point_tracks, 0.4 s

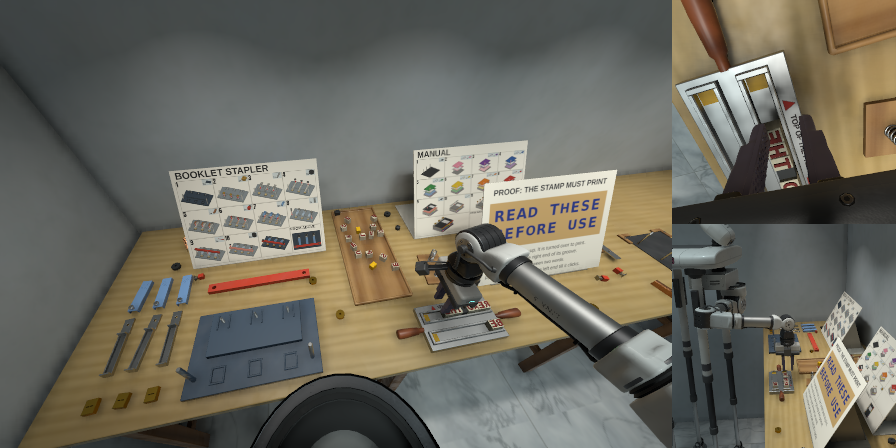R 271 199 599, 0 73 69, -12 -68 72, 28. Base. Camera 1416, 0 -73 -69
0: (458.7, 273.9, 0.516)
1: (445.9, 310.1, 0.581)
2: (437.6, 292.7, 0.616)
base: (0.000, 0.000, 0.000)

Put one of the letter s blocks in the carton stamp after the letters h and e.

0: (420.3, 244.9, 0.573)
1: (409.6, 280.8, 0.638)
2: (409.6, 266.7, 0.672)
